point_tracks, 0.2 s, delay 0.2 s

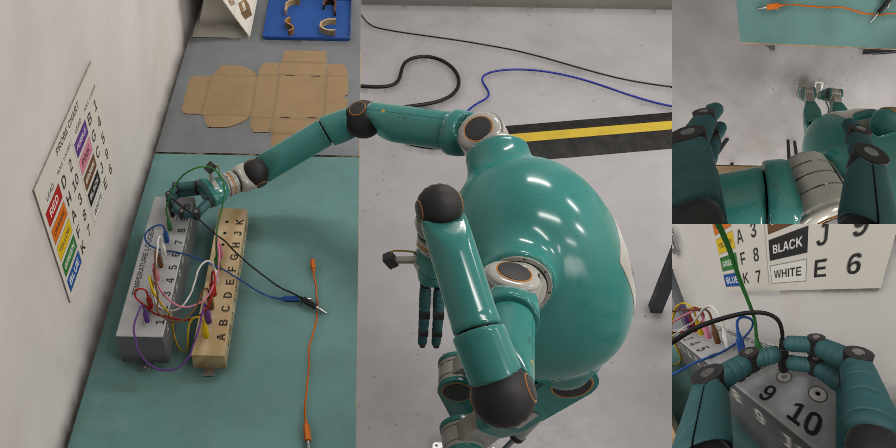R -392 -37 1969, -82 38 -43, -57 -58 58, 3, tips 0 -11 130, 12 8 131, -12 9 131. L 160 143 1451, 0 72 69, 4 -69 72, 126, tips 0 75 145, 12 -74 147, -12 -74 147. Base. Camera 1449, 0 -73 -69
0: (213.9, 189.0, 2.021)
1: (171.2, 210.0, 1.963)
2: (166.8, 204.6, 1.976)
3: (0.000, -0.011, 0.130)
4: (0.012, 0.008, 0.131)
5: (-0.012, 0.009, 0.131)
10: (432.4, 257.0, 1.369)
11: (425.5, 274.3, 1.504)
12: (428.5, 338.2, 1.398)
13: (0.000, 0.075, 0.145)
14: (0.012, -0.074, 0.147)
15: (-0.012, -0.074, 0.147)
base: (0.000, 0.000, 0.000)

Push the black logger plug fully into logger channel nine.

0: (214.7, 194.3, 2.032)
1: (172.0, 215.2, 1.976)
2: (168.2, 210.4, 1.987)
3: (0.000, 0.008, 0.114)
4: (0.012, -0.008, 0.120)
5: (-0.012, -0.008, 0.120)
10: (432.0, 257.2, 1.369)
11: (425.1, 274.4, 1.505)
12: (428.2, 338.2, 1.399)
